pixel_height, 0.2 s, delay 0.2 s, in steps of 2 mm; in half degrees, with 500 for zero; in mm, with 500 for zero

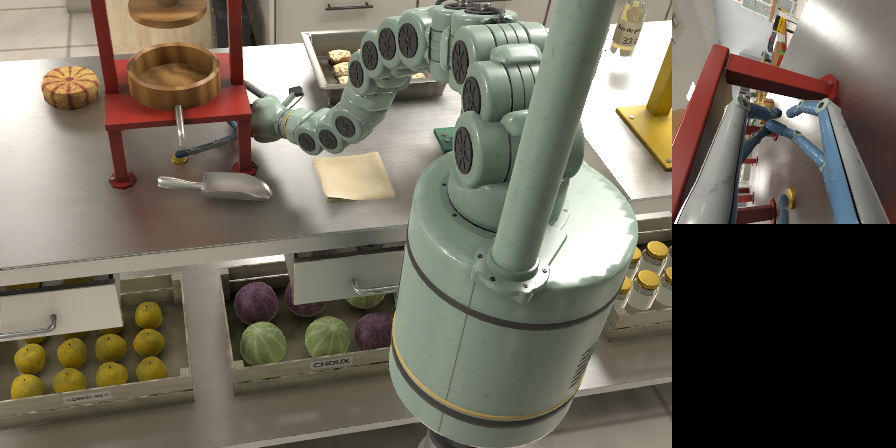R -207 950 1414, -77 24 59, -23 76 -60, 106, tips 0 -16 192, 15 -5 192, -11 -15 171, -84 116 167, -15 -5 192. Camera 1898, 3 67 74, 100 -5 0

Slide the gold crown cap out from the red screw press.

R214107472500500500499t500500499i500500500m500500500r500500500l500500500
